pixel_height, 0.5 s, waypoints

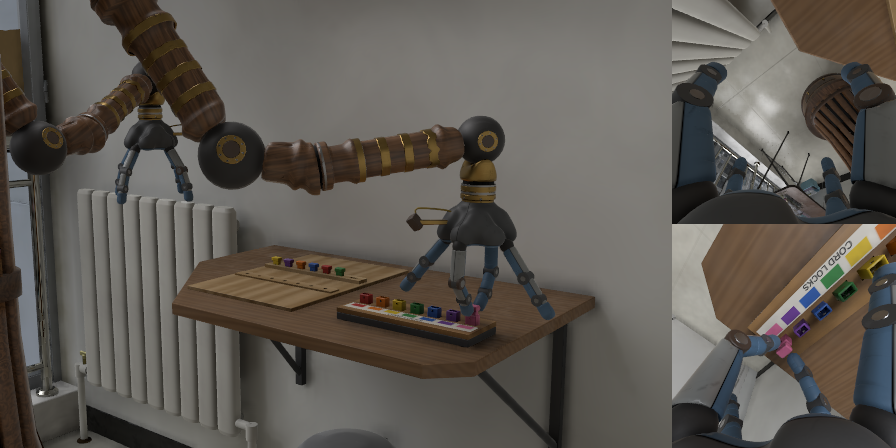R 238 370 1353, -1 100 -1, 62 2 79, 21, tips 0 -21 179, 139 0 164, 0 20 178, -135 0 167. L -455 257 1986, 0 100 0, 88 0 -48, 195, tips 0 110 179, 110 0 179, 0 -110 179, -110 0 179. Camera 432, 0 17 99, 100 0 0

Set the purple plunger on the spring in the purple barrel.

R454282088500500500502t500500500i506500494m500501500r490500492 L152191175
